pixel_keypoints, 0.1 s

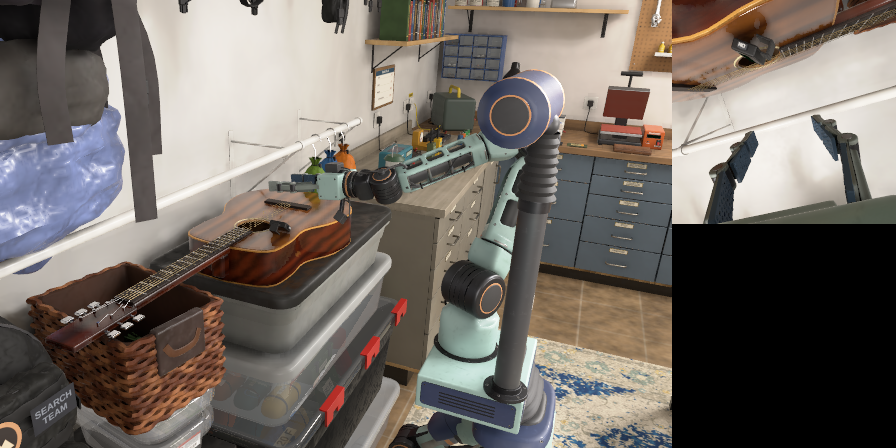R -126 -106 1470, -86 -6 51, -51 25 -83, 87. Camera 1622, 3 -94 -35

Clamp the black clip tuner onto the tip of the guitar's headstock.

R490451505
